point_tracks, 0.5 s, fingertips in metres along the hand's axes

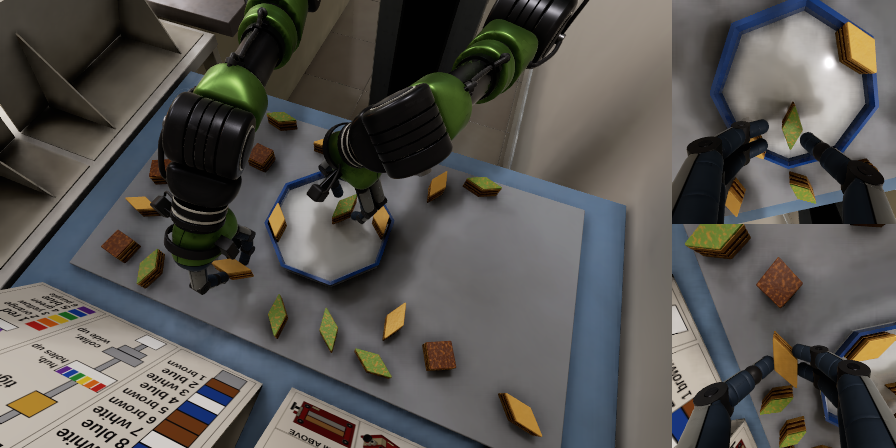R -163 64 537, 0 44 90, 49 -78 39, 20, tips 0 -18 145, 12 17 147, -12 20 147. L 22 -40 583, 0 44 90, -71 -63 31, 34, tips 0 26 146, 12 -25 146, -12 -25 146. Base. Camera 587, 0 -44 -90
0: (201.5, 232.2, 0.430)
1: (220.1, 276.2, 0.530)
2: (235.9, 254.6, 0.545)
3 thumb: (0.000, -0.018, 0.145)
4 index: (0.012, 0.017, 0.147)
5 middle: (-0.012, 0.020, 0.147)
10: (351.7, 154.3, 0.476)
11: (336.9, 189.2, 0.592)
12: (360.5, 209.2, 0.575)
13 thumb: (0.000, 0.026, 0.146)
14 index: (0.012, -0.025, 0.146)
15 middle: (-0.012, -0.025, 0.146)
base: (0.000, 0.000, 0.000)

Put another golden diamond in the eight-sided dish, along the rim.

0: (206.3, 225.7, 0.420)
1: (227.1, 267.0, 0.523)
2: (237.8, 254.1, 0.532)
3 thumb: (0.000, -0.015, 0.144)
4 index: (0.012, 0.015, 0.146)
5 middle: (-0.012, 0.017, 0.146)
10: (376.7, 188.2, 0.446)
11: (352.4, 222.7, 0.558)
12: (384.7, 234.5, 0.549)
